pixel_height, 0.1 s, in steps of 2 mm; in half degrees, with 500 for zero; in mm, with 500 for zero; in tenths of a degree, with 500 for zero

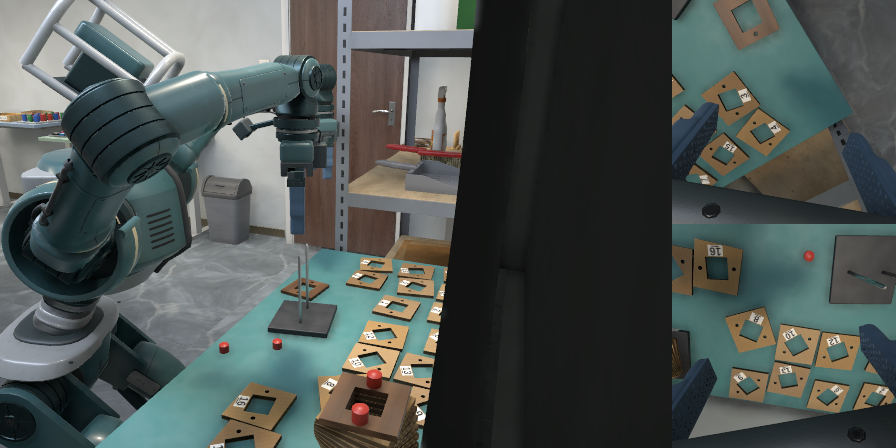R -58 222 725, 0 100 0, -6 0 100, 110. L -37 230 1120, 0 100 0, -37 0 93, 96. Base. Camera 1281, 0 31 95, 100 -1 0

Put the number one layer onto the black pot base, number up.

R297213530 L318168526500449500460
